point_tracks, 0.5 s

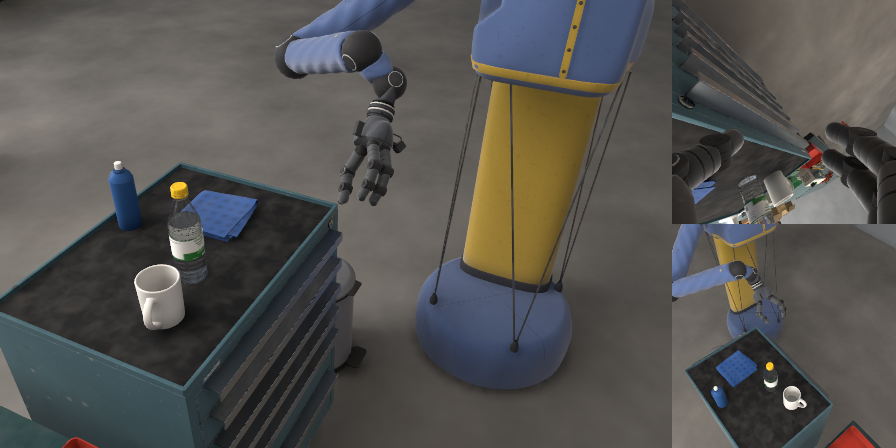R 45 -65 1333, -29 95 -15, 47 1 -88, 83, tips 0 -54 177, 15 52 178, -15 52 178. Camera 922, 2 -81 -58
0: (370.9, 142.0, 1.350)
1: (344.1, 194.1, 1.378)
2: (367.9, 192.4, 1.287)
3: (0.000, -0.054, 0.177)
4: (0.015, 0.052, 0.178)
5: (-0.015, 0.052, 0.178)

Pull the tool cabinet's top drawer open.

0: (377.7, 151.6, 1.336)
1: (343.8, 199.8, 1.366)
2: (373.0, 205.3, 1.283)
